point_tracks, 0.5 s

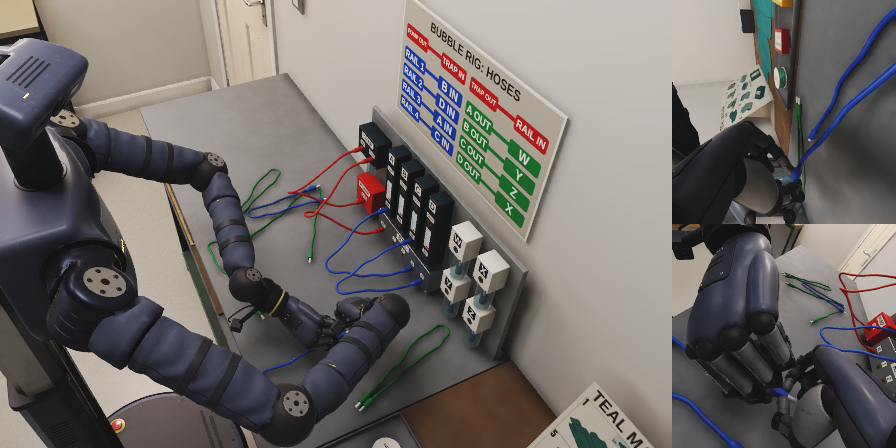R 20 248 1309, -14 74 66, -42 -64 64, 0, tips 18 36 106, 19 56 108, 7 45 63, -10 43 56, -22 42 51. L -7 238 1282, 71 19 68, -44 -64 64, 11, tips 15 -28 124, 15 -66 125, 6 -43 74, -10 -40 66, -22 -39 60. Base. Camera 1157, 0 -71 -71
0: (352.7, 299.3, 1.230)
1: (346.0, 338.3, 1.303)
2: (342.1, 331.4, 1.315)
3: (0.018, 0.036, 0.106)
4: (0.019, 0.056, 0.108)
5: (0.007, 0.045, 0.063)
6: (-0.010, 0.043, 0.056)
7: (-0.022, 0.042, 0.051)
10: (289.4, 329.0, 1.200)
11: (328.5, 327.2, 1.292)
12: (334.8, 338.1, 1.272)
13: (0.015, -0.028, 0.124)
14: (0.015, -0.066, 0.125)
15: (0.006, -0.043, 0.074)
16: (-0.010, -0.040, 0.066)
17: (-0.022, -0.039, 0.060)
base: (0.000, 0.000, 0.000)

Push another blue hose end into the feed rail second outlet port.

0: (352.6, 299.1, 1.231)
1: (345.9, 338.1, 1.303)
2: (342.0, 331.2, 1.316)
3: (0.020, 0.051, 0.098)
4: (0.022, 0.042, 0.099)
6: (-0.011, 0.042, 0.056)
7: (-0.021, 0.042, 0.051)
10: (293.3, 332.5, 1.212)
11: (332.1, 330.0, 1.302)
12: (338.4, 340.9, 1.282)
17: (-0.021, -0.039, 0.060)
